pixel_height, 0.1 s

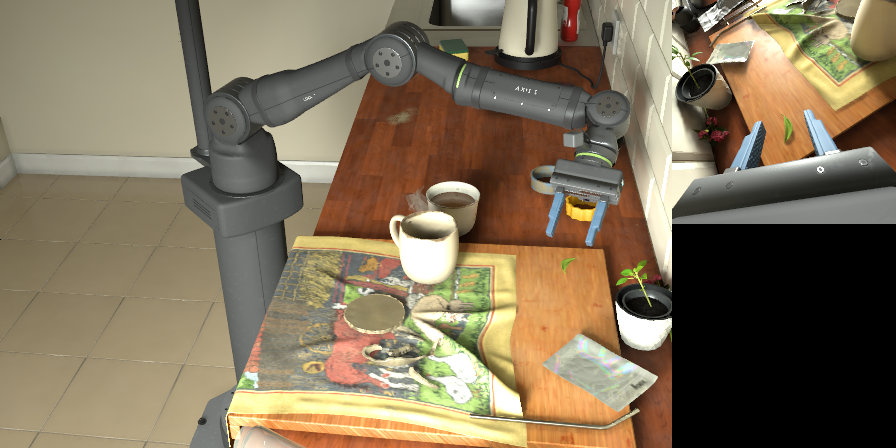R 350 776 1208, -39 64 -66, -86 0 51, 56. Camera 849, -3 52 85, 100 6 0

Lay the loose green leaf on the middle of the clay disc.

R568245051500500500497
